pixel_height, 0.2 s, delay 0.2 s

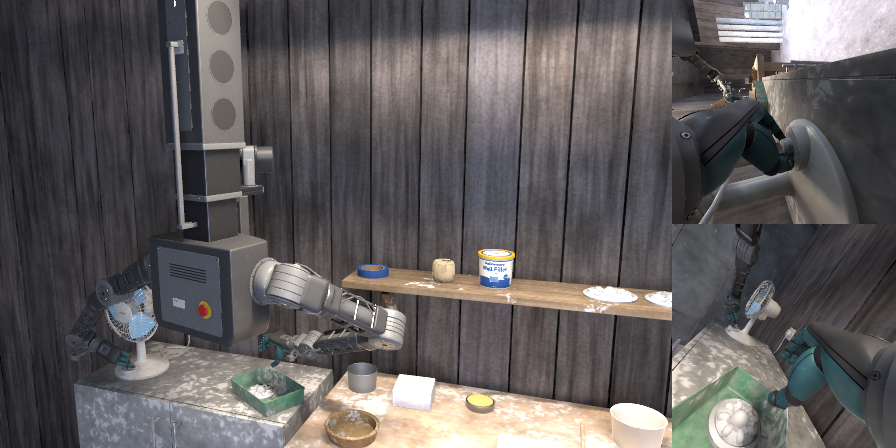R -251 794 1819, -48 79 39, -61 -61 50, 56, tips 15 11 124, 21 82 125, 4 82 125, -13 82 122. L -822 904 2003, 55 63 55, -71 1 70, 14, tips 13 -28 124, 14 -69 126, 6 -45 62, -10 -43 56. Base. Camera 952, 0 17 99, 100 1 0

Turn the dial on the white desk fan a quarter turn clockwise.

R266355158500500500500t500501500i499500500r500500499 L123363057500500500515t501511500i501490499m500501507r500502506 B500500500
